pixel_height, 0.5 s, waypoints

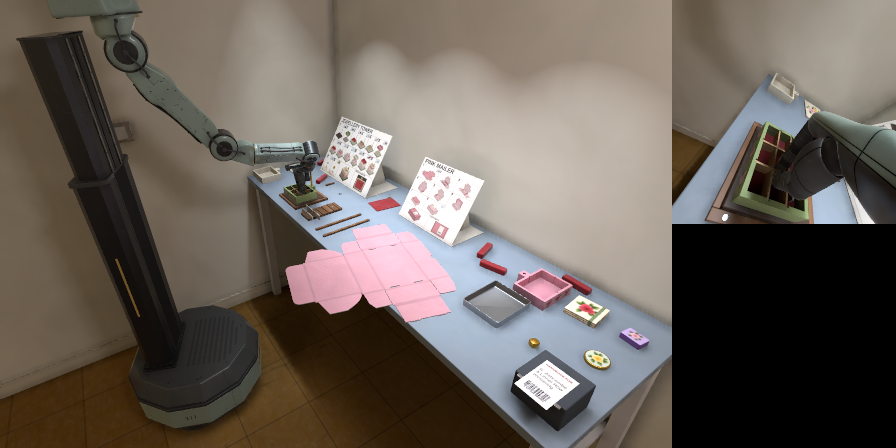R -195 772 1644, -1 100 4, -35 -5 94, 0, tips 19 42 149, 23 61 150, 8 53 78, -13 50 69. Base. Camera 824, -2 50 86, 100 5 0

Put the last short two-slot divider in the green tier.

R300189052500500500509t500494499i498515502m500499507r500499507 B500500499
